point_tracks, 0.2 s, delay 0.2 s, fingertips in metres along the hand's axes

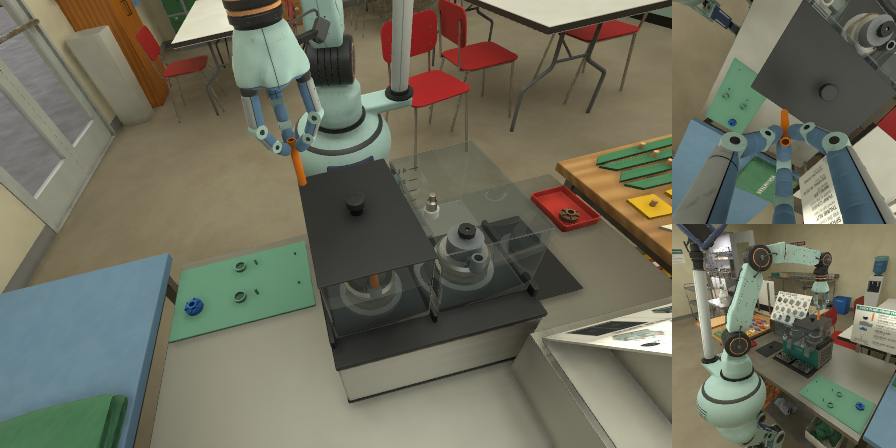R -64 -116 459, 14 69 71, 30 65 -70, 7, tips 0 -10 146, 11 7 146, -10 6 146. Base. Camera 1418, -15 -70 -70
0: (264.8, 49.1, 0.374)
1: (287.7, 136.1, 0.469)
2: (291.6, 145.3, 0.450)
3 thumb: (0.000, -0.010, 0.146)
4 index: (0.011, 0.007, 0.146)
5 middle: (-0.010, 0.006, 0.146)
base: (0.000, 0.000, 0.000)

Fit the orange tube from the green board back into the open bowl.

0: (357.5, 28.2, 0.330)
1: (363.7, 130.2, 0.422)
2: (369.0, 137.6, 0.408)
3 thumb: (0.000, -0.003, 0.143)
4 index: (0.003, 0.001, 0.141)
5 middle: (0.000, 0.002, 0.141)
